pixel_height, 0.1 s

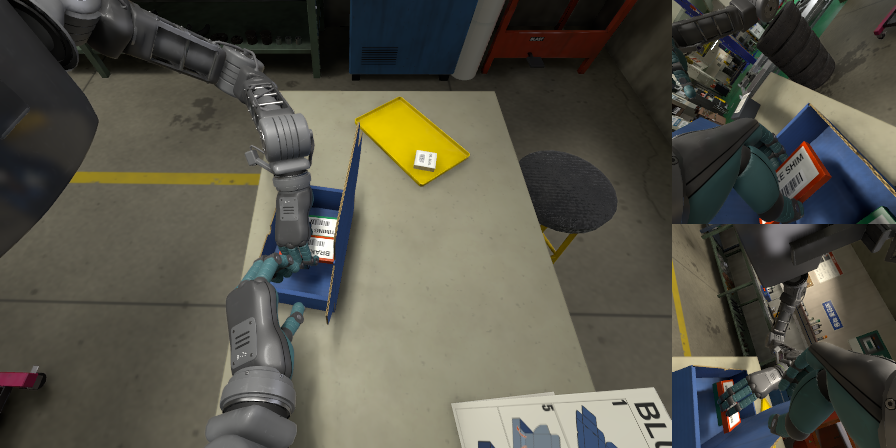R -72 411 130, 33 74 58, -49 -39 78, 34, tips 15 22 124, 20 71 125, 4 72 125, -12 72 121. L -73 572 275, 25 97 -3, 15 0 99, 48, tips 15 -11 124, 21 -74 125, 4 -74 125, -12 -70 122. Base. Camera 667, -2 87 50, 100 2 0

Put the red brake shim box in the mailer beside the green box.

R287292257500500500499t500499500i500500500m500500500r500500500 L305256058499501500485t500480498i500510498m499507499r500503499 B500500500
